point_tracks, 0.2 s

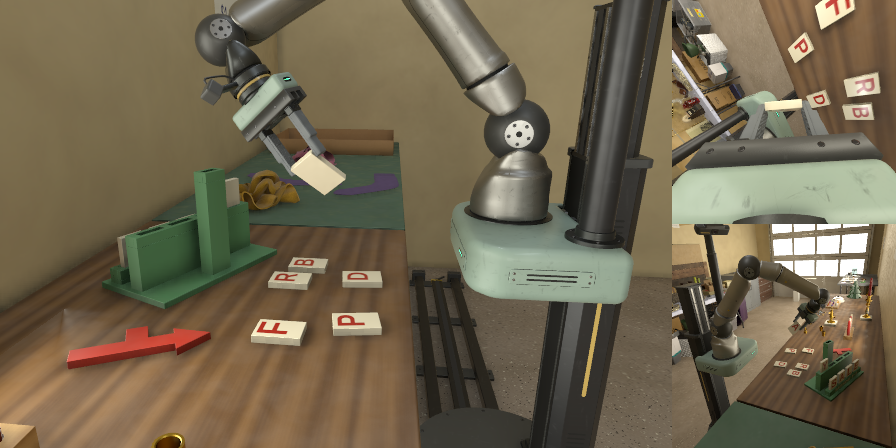R -49 -103 774, 58 81 2, -68 47 56, 49. Base. Camera 374, 0 -96 -30
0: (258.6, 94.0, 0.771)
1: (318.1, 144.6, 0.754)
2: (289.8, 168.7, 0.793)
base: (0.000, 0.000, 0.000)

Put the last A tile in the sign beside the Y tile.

0: (234.6, 70.7, 0.775)
1: (288.5, 127.6, 0.770)
2: (257.3, 147.1, 0.781)
